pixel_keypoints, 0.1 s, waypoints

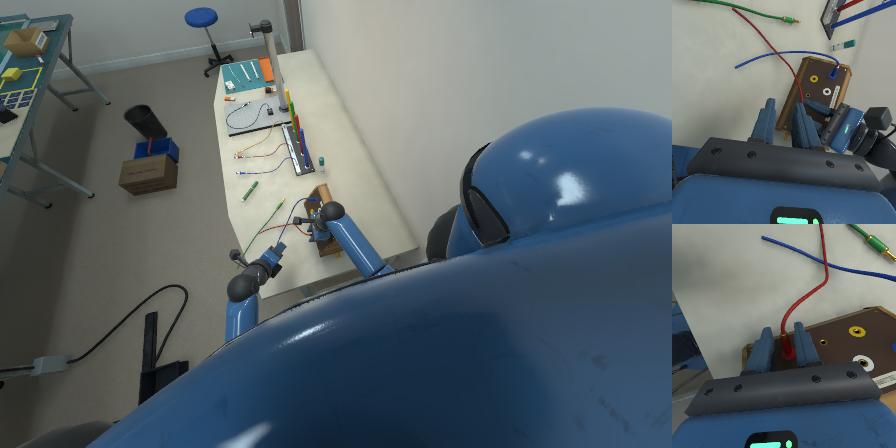R -94 43 876, -37 34 86, -20 -94 28, 30. L -197 89 774, 17 -34 93, 63 -69 -36, 26. Camera 1685, 0 -44 -90

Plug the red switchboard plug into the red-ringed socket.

R487492452478518458476499459 L426563500
